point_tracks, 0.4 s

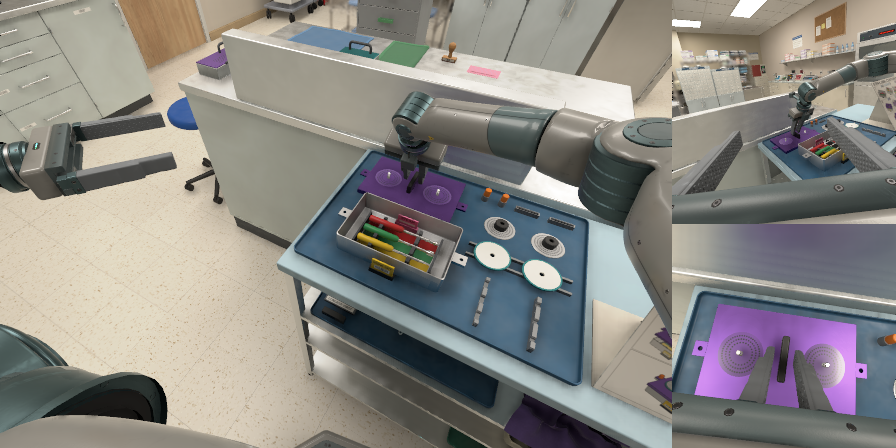R 208 -127 831, 22 29 93, 87 37 -32, 29. L -283 -136 507, 89 -30 35, 46 64 -61, 128. Base. Camera 600, 0 -65 -76
0: (413.9, 152.6, 0.719)
1: (404.6, 172.2, 0.839)
2: (422.3, 178.1, 0.823)
10: (71.8, 155.1, 0.464)
11: (165.5, 162.5, 0.461)
12: (154.7, 118.5, 0.552)
base: (0.000, 0.000, 0.000)

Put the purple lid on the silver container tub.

0: (412.8, 158.6, 0.731)
1: (403.8, 177.0, 0.851)
2: (421.2, 182.9, 0.835)
10: (71.6, 155.2, 0.464)
11: (165.4, 162.6, 0.461)
12: (154.5, 118.5, 0.552)
